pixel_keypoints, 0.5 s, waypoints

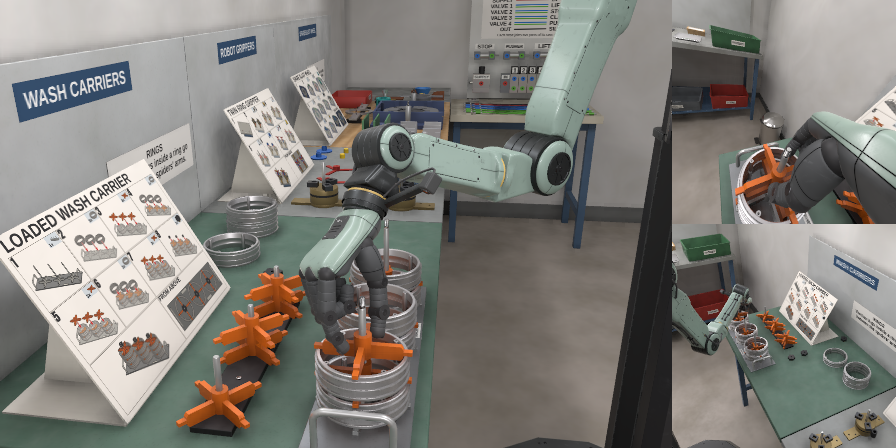R 30 145 806, 23 97 7, -81 23 -54, 23, tips 19 26 149, 20 85 150, 8 52 85, -13 48 77. Base. Camera 543, -2 -94 -35

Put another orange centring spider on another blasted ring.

R492489502525614500495628500t500498500i499503499m499500504r500501503 B500500500
